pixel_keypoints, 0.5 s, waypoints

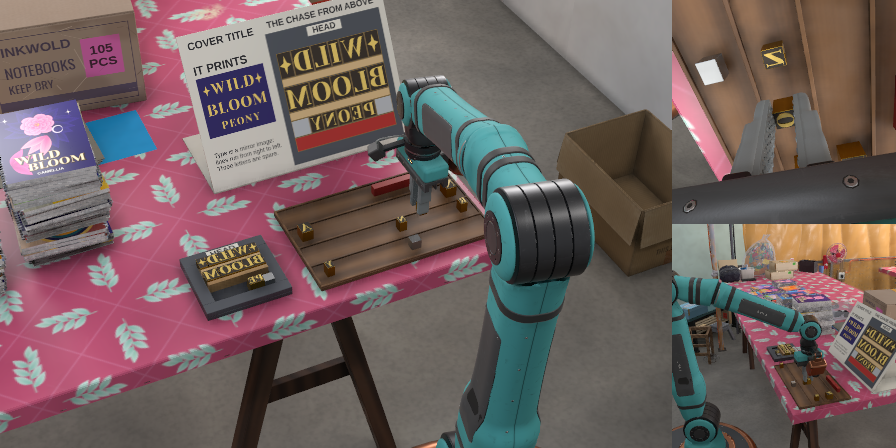R 151 -38 2030, 0 74 67, -41 -61 68, 16. Camera 1378, -1 -75 -66

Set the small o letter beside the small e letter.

R486432457490520459483503458
